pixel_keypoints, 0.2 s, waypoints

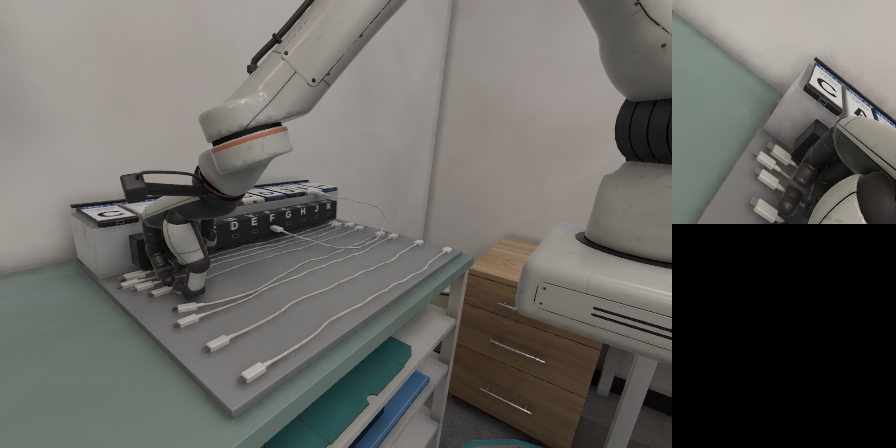R -249 102 502, -14 93 33, -77 -32 56, 0, tips 23 48 153, 26 78 157, 9 61 105, -14 57 93, -30 55 84. Base. Camera 254, 5 -96 -27

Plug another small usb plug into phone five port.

R340498504345607508340601503t502507499i501494497m500501498r500500499l500500499 B500500500
